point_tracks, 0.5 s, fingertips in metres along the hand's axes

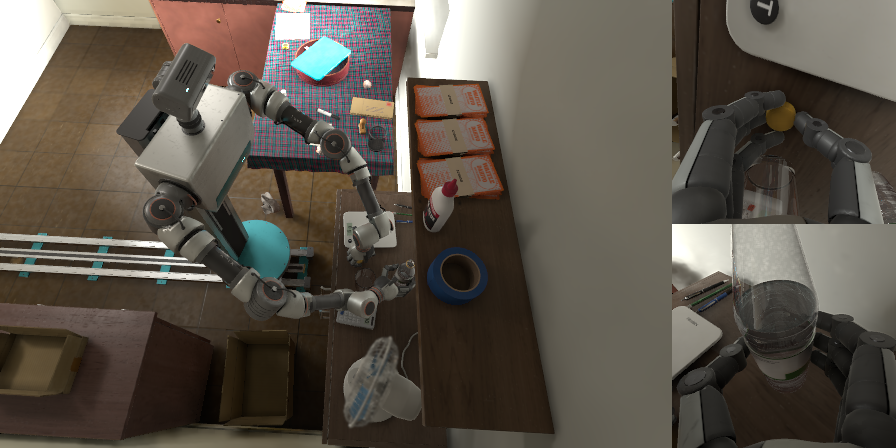R 257 195 1330, 72 -35 60, 62 71 -33, 59, tips 0 -42 145, 23 36 147, 0 35 147, -23 35 147. L 99 145 1433, -2 44 90, 97 -21 12, 25, tips 0 19 144, 23 -8 144, 0 -24 147, -23 -6 143. Base. Camera 1370, 1 -44 -90
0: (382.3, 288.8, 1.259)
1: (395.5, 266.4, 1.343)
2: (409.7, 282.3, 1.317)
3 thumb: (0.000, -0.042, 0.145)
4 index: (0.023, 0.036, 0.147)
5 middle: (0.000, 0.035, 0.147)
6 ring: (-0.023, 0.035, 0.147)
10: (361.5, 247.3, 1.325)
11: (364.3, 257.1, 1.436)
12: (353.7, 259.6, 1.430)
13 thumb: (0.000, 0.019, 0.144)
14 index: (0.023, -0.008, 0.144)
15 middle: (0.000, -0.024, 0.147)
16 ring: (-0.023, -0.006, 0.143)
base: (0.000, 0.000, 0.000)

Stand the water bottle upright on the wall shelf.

0: (381.0, 286.6, 1.239)
1: (396.3, 266.1, 1.321)
2: (406.8, 277.7, 1.302)
3 thumb: (0.000, -0.017, 0.141)
4 index: (0.023, 0.021, 0.144)
5 middle: (0.000, 0.021, 0.145)
6 ring: (-0.023, 0.021, 0.144)
10: (361.6, 244.7, 1.300)
11: (362.9, 255.2, 1.410)
12: (355.6, 257.0, 1.407)
13 thumb: (0.000, 0.002, 0.137)
14 index: (0.023, -0.006, 0.143)
15 middle: (0.000, -0.005, 0.142)
16 ring: (-0.023, -0.005, 0.143)
